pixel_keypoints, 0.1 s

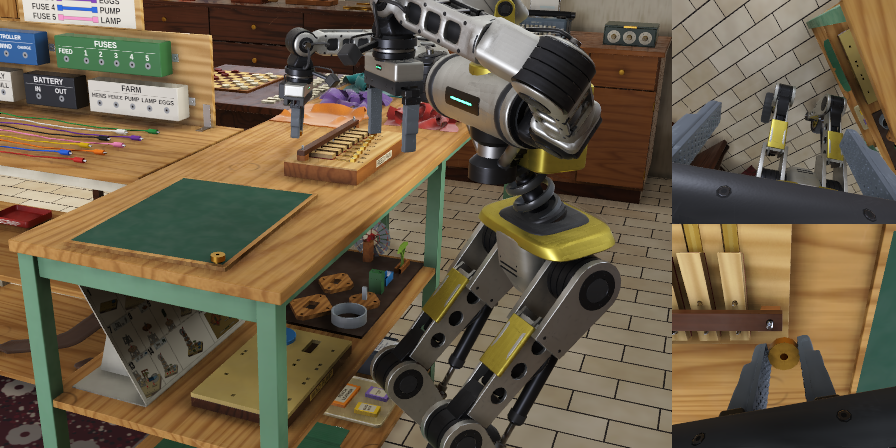R -93 -220 2000, -7 93 35, -16 34 -93, 26. L 86 -140 1317, -1 94 35, -38 -33 86, 110. Base. Camera 1371, 1 -94 -35

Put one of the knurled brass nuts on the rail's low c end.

R464284505462357499460360511 L556251500 B500500500
